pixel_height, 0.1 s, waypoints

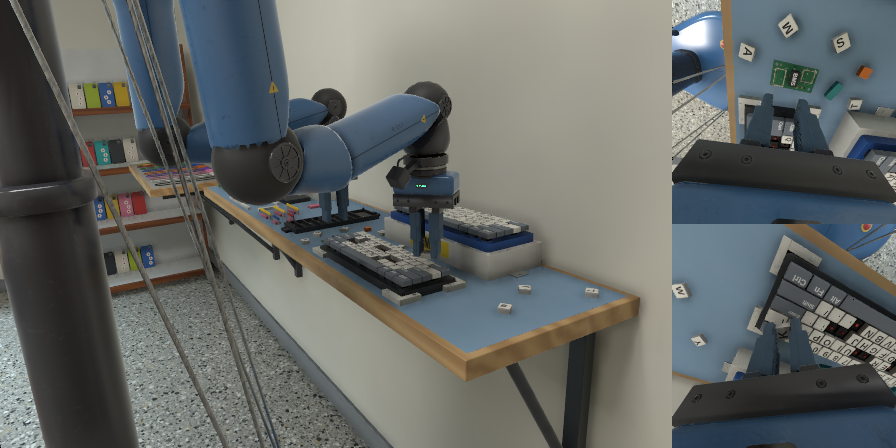R 134 254 761, 1 100 0, -90 1 44, 17. L -17 254 1019, 0 100 0, 90 0 44, 28. Base. Camera 319, -1 26 97, 100 6 0

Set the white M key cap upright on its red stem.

R406243065500452500497 L324211064500540500500 B499500500
